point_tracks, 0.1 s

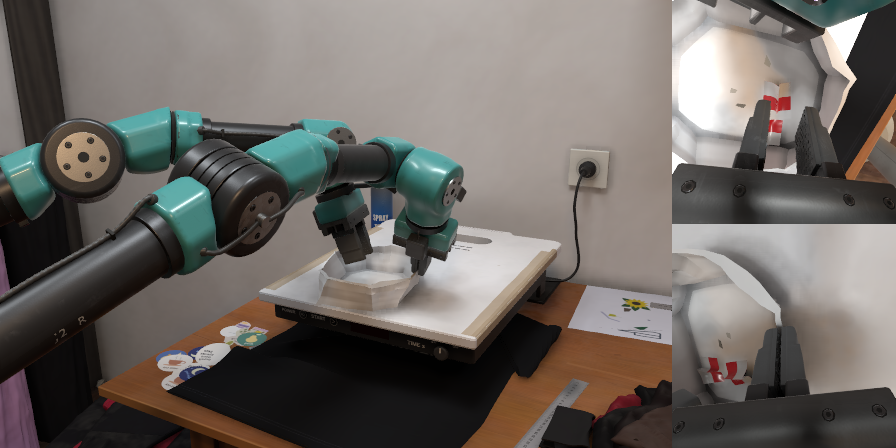R 149 68 1186, 1 71 70, 89 31 -32, 2. L 37 48 1174, 34 93 14, -38 27 -88, 26. Camera 602, -3 -96 -29
0: (426.6, 211.8, 1.102)
1: (414.8, 259.8, 1.189)
2: (426.4, 263.8, 1.182)
10: (332.4, 186.0, 1.157)
11: (351.6, 255.3, 1.154)
12: (361.0, 247.1, 1.194)

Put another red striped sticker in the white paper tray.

0: (426.6, 211.8, 1.102)
1: (407.3, 257.1, 1.194)
2: (434.0, 266.5, 1.178)
10: (325.1, 186.1, 1.159)
11: (346.3, 253.8, 1.162)
12: (352.9, 248.1, 1.190)
